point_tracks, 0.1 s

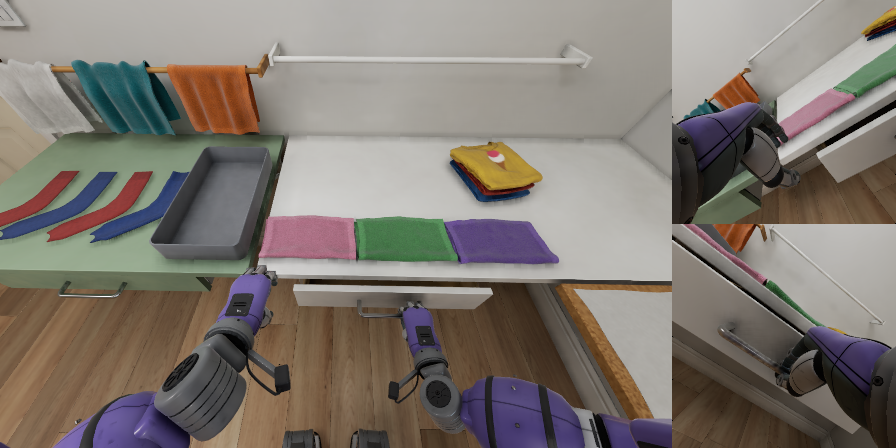R 176 242 638, 1 15 99, 0 -99 15, 0, tips 16 45 122, 21 54 126, 4 49 123, -13 53 121. L -133 149 491, 0 32 95, 1 95 -32, 47, tips 16 -15 125, 21 -78 125, 4 -77 125, -13 -78 122. Base. Head 0 52. Camera 1356, 0 -62 -78
0: (417.4, 328.1, 0.520)
1: (402.5, 319.6, 0.637)
2: (402.2, 311.6, 0.640)
3: (0.016, 0.045, 0.122)
4: (0.021, 0.054, 0.126)
5: (0.004, 0.049, 0.123)
6: (-0.013, 0.053, 0.121)
10: (248.6, 294.9, 0.377)
11: (267.3, 314.8, 0.480)
12: (269.9, 280.0, 0.502)
13: (0.016, -0.015, 0.125)
14: (0.021, -0.078, 0.125)
15: (0.004, -0.077, 0.125)
16: (-0.013, -0.078, 0.122)
base: (0.000, 0.000, 0.000)
head: (0.000, 0.902)

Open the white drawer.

0: (419.1, 334.9, 0.509)
1: (403.7, 324.8, 0.626)
2: (403.4, 316.6, 0.629)
3: (0.021, 0.076, 0.104)
4: (0.019, 0.030, 0.114)
5: (0.005, 0.044, 0.119)
6: (-0.012, 0.047, 0.119)
10: (248.5, 295.0, 0.377)
11: (267.2, 314.9, 0.480)
12: (269.8, 280.0, 0.501)
13: (0.015, -0.015, 0.125)
head: (0.000, 0.903)
